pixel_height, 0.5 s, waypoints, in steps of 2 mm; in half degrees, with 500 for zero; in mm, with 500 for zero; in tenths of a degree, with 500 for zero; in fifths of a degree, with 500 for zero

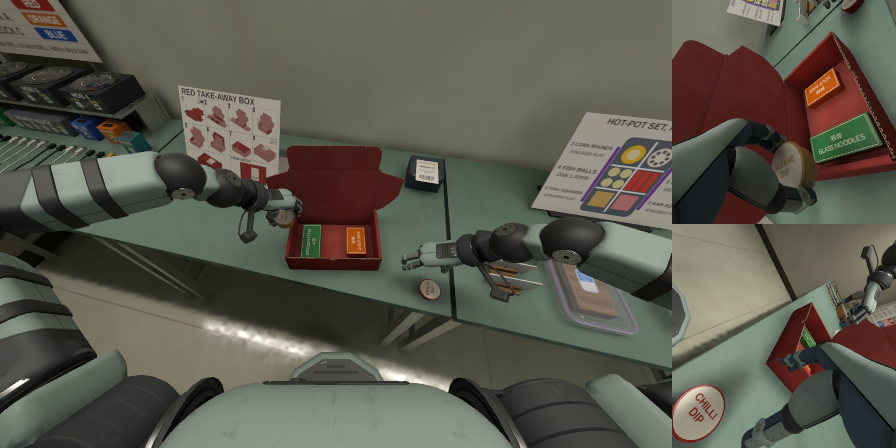R 218 512 238, 2 98 17, -99 0 16, 81, tips 12 -9 104, 20 85 106, 5 87 105, -9 34 55. L -131 463 355, -9 98 16, -86 0 -52, 46, tips 13 -7 104, 20 -65 105, 5 -66 105, -8 -36 47. Base. Head 0 54. Camera 1433, 0 81 59, 100 0 0

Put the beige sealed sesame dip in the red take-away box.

R438278458499503500500t500500500i500502500m500500500r500500500 L321214475500510500486t501479497i500511498m501512497r500500500 B500500500
